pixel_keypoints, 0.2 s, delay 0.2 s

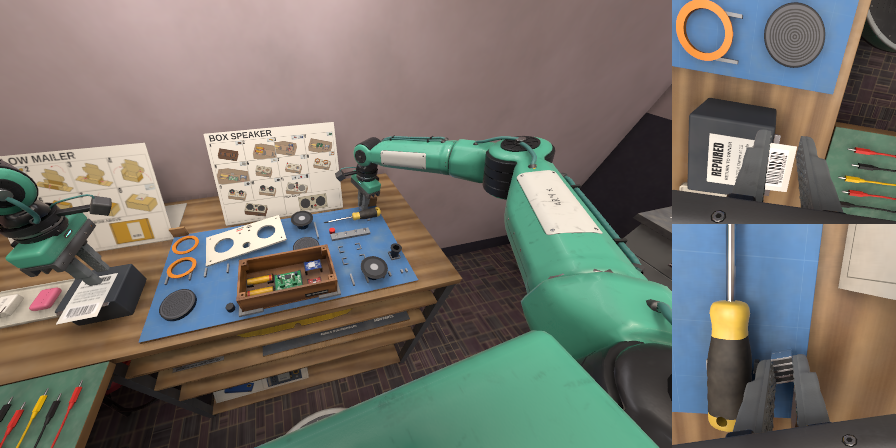R 97 -68 853, -1 71 70, -47 -62 63, 15. L -477 97 468, 0 72 69, 24 67 -70, 22. Base. Camera 578, 0 -72 -70

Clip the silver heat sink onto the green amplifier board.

R529422483527467491524463480 L210508500 B500500500
